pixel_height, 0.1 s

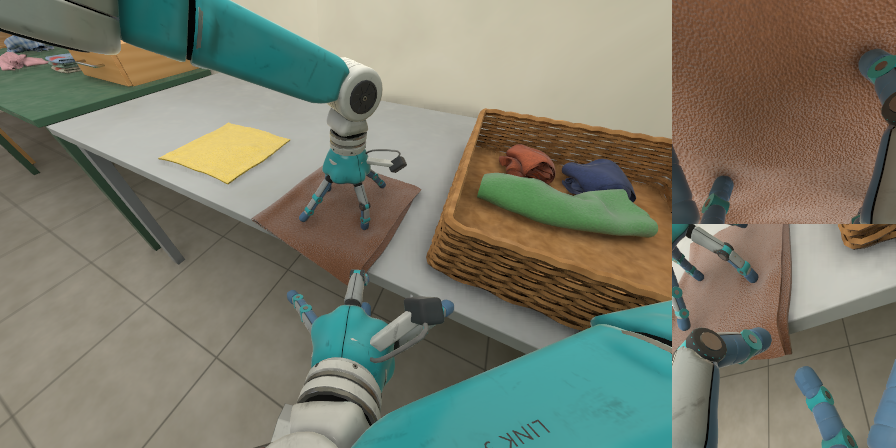R 36 285 148, 23 47 85, 8 86 -50, 27, tips 0 -21 123, 96 0 109, 0 20 123, -95 0 110. L 18 324 372, -1 100 0, 53 1 -85, 120, tips 0 67 123, 96 0 108, 0 -67 123, -94 0 111. Base. Head 13 46. Camera 341, 0 72 70, 100 0 0

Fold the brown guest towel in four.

R363295056500500500501t500500500i500500501m500500500r498500498 L343205016501495500500t500501500i500500500m500500500r497500497
